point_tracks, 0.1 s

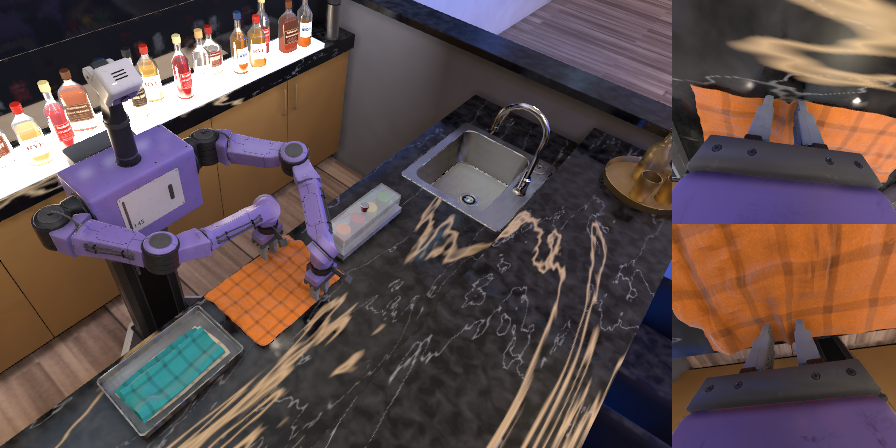R -227 95 1590, -8 68 73, -65 53 -55, 31. L -54 215 1499, -8 68 73, -65 52 -55, 30. Base. Camera 1261, 8 -68 -73
0: (266.2, 227.3, 1.502)
1: (272.7, 247.1, 1.604)
2: (261.8, 255.6, 1.576)
10: (320.1, 267.7, 1.411)
11: (312.7, 295.7, 1.485)
12: (323.3, 286.1, 1.513)
base: (0.000, 0.000, 0.000)

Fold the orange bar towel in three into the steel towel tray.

0: (266.6, 228.1, 1.504)
1: (273.1, 247.8, 1.606)
2: (262.2, 256.3, 1.578)
10: (320.6, 268.7, 1.415)
11: (313.0, 296.4, 1.489)
12: (323.6, 286.8, 1.517)
